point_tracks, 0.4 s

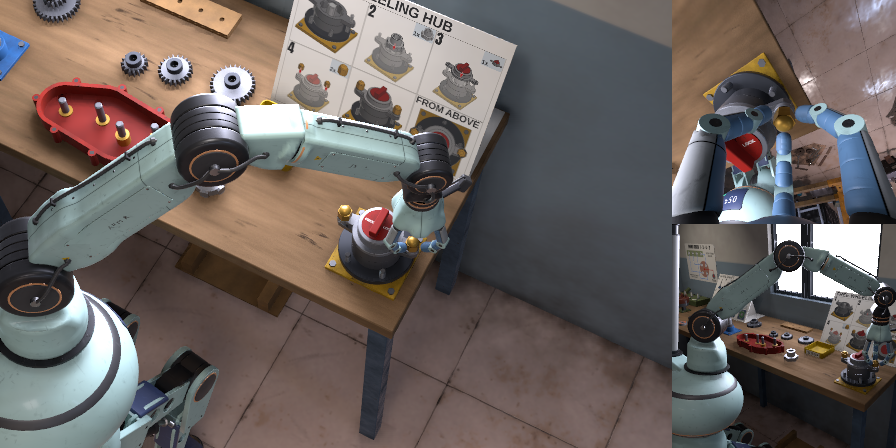R 134 27 1935, -2 47 88, 3 88 -47, 30, tips 0 -23 146, 20 11 147, -20 11 147. Base. Camera 1834, 1 -47 -88
0: (418.5, 204.7, 1.829)
1: (411.7, 226.0, 1.946)
2: (413.5, 251.4, 1.923)
3: (0.000, -0.023, 0.146)
4: (0.020, 0.011, 0.147)
5: (-0.020, 0.011, 0.147)
base: (0.000, 0.000, 0.000)

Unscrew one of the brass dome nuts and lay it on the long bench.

0: (418.2, 205.9, 1.833)
1: (411.6, 226.9, 1.950)
2: (413.4, 252.6, 1.927)
3: (0.000, -0.023, 0.147)
4: (0.020, 0.012, 0.147)
5: (-0.020, 0.012, 0.147)
